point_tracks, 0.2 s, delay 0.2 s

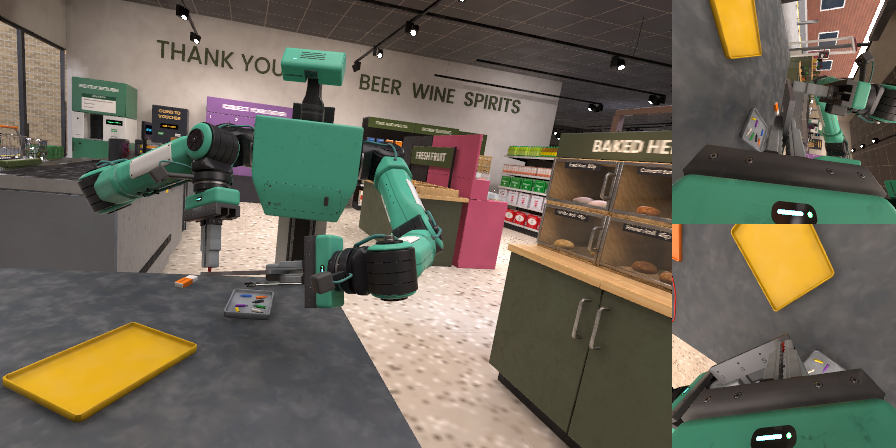R -220 64 679, 2 99 -14, -73 11 67, 4. L -104 82 658, -89 7 45, -1 -99 13, 6. Camera 343, 11 -98 -18
0: (211.0, 192.5, 0.696)
1: (213.0, 259.5, 0.671)
2: (205.7, 260.1, 0.687)
10: (336.7, 270.1, 0.604)
11: (273.7, 263.8, 0.660)
12: (273.6, 279.2, 0.656)

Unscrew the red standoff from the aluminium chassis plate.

0: (211.0, 192.7, 0.695)
1: (215.1, 259.9, 0.681)
2: (203.2, 260.0, 0.677)
10: (337.1, 270.0, 0.603)
11: (274.1, 265.2, 0.659)
12: (274.0, 277.0, 0.657)
